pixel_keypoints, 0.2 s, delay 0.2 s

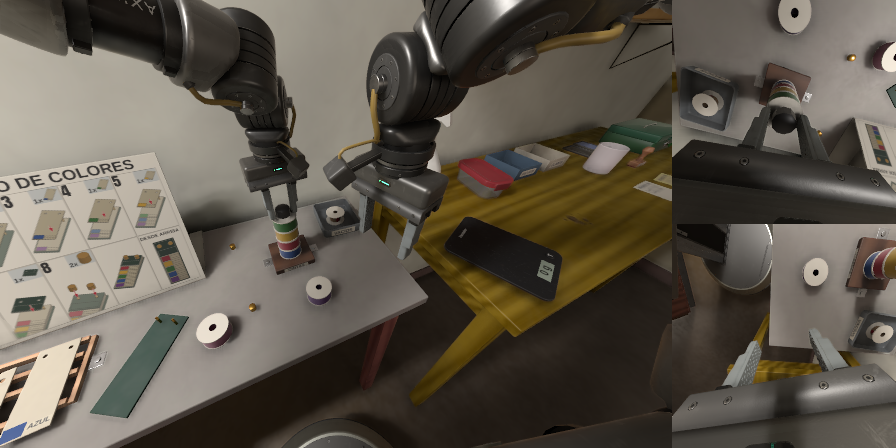R 76 20 351, 0 75 66, -67 -49 56, 67. L -116 -31 484, 0 75 66, -87 32 -37, 38. Base. Camera 446, 0 -75 -66

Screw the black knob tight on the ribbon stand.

R561412500570540501527497500 L436399499441491473451464527 B500500500
